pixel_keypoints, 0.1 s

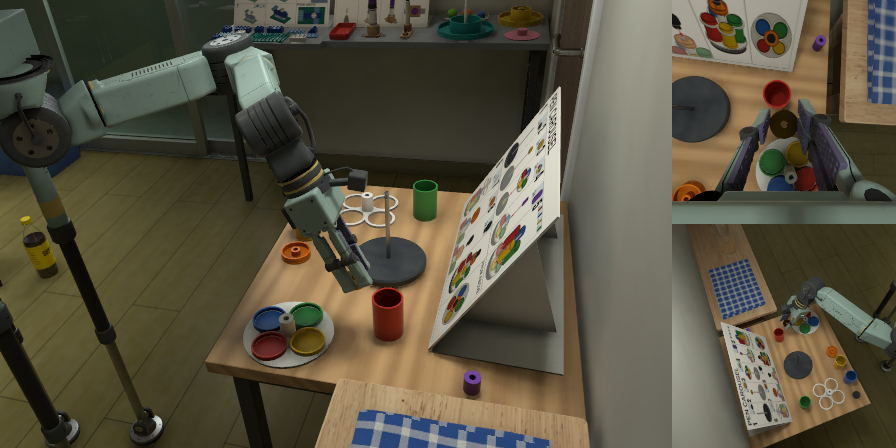R 30 66 859, 48 81 34, -22 49 -85, 34. Camera 662, -7 -83 -56

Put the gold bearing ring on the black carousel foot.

R485420528526509523521531533
